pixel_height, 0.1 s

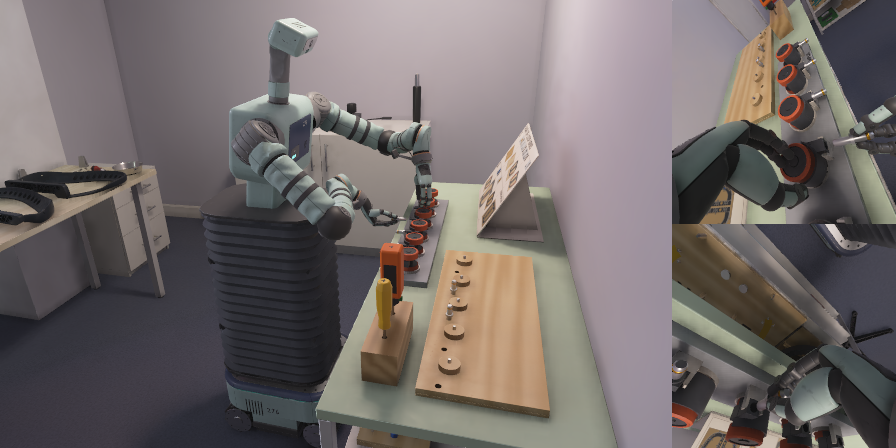R 155 616 1443, 96 5 -29, 6 94 34, 2, tips 13 31 104, 20 43 105, 5 47 105. L 241 562 1455, -4 99 16, -22 -16 96, 30, tips 13 -18 104, 20 -61 105, 5 -61 105. Base. Camera 661, -2 40 92, 100 5 0

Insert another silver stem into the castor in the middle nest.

R396218045502499505498t501509497i499496498m500494497 L420200097500500500501t500500500i500500500m500500500 B500500500
